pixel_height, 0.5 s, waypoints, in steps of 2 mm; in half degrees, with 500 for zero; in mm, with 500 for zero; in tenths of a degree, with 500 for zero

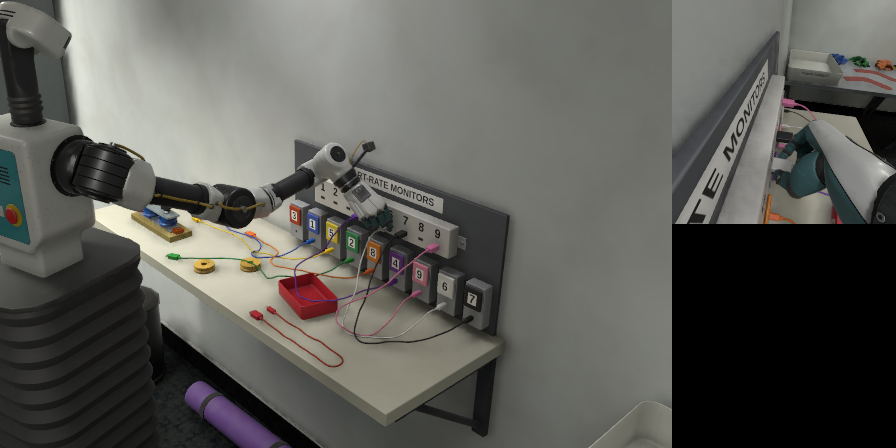R 135 765 1718, 40 87 29, 50 5 -86, 5, tips 13 34 124, 16 61 125, 7 46 62, -10 43 56, -22 42 51. Base. Camera 1829, 0 41 91, 100 -1 0

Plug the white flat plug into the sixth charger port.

R386224532501501500495t514530486i506469485m500500500r500500500l501499500 B500500500
